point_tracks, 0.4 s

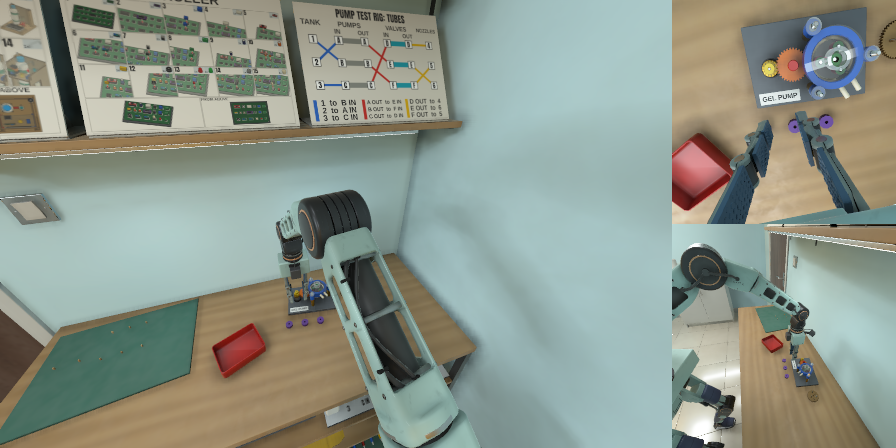R -137 257 811, 0 85 52, 96 -15 23, 34. Base. Camera 1535, 0 -85 -52
0: (293.8, 269.2, 0.748)
1: (289.6, 295.7, 0.804)
2: (304.5, 292.4, 0.817)
base: (0.000, 0.000, 0.000)

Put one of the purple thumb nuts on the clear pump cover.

0: (283.1, 290.6, 0.738)
1: (279.6, 316.4, 0.792)
2: (294.8, 312.0, 0.808)
